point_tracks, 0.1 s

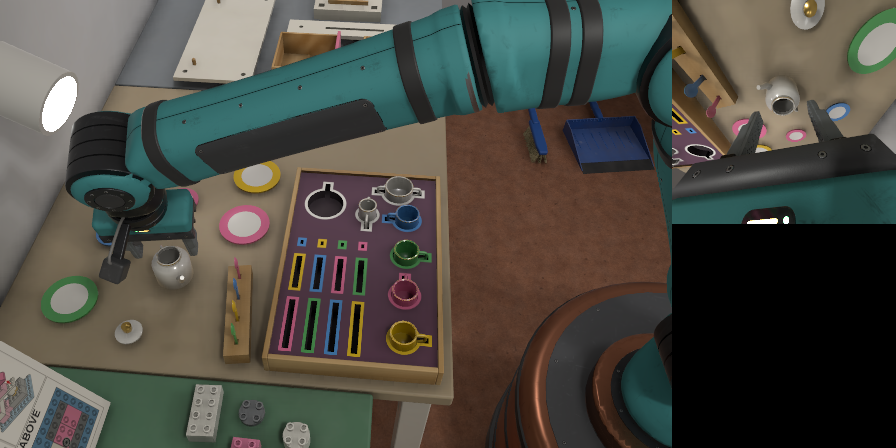R -230 31 838, -1 42 91, -100 5 -4, 63. Camera 731, 0 -64 -77
0: (139.6, 206.3, 0.730)
1: (194.9, 244.6, 0.840)
2: (132.7, 247.7, 0.837)

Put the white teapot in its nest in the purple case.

0: (141.7, 211.5, 0.737)
1: (196.2, 248.9, 0.847)
2: (134.5, 252.0, 0.844)
